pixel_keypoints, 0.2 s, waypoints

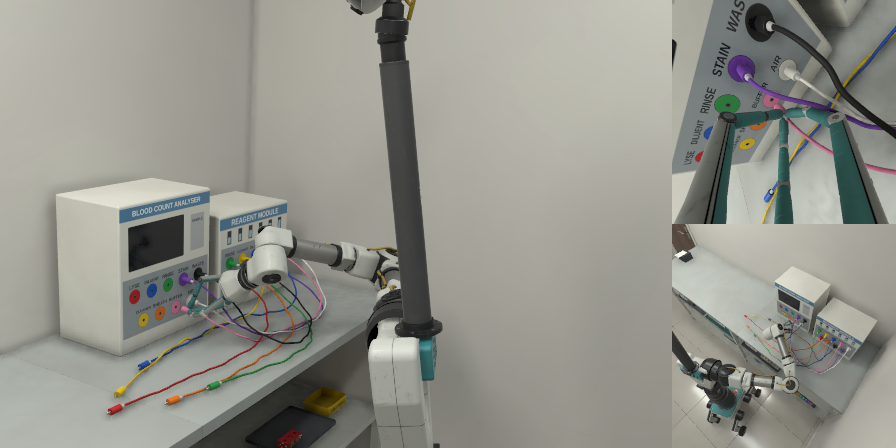R -376 223 1902, -75 42 51, 45 89 -8, 5, tips 0 -8 198, 8 4 199, -8 4 199. Base. Camera 1660, 6 -97 -23

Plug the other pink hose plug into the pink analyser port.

R382598504351619504353627504t500507497i488493495m514493494 B500500500
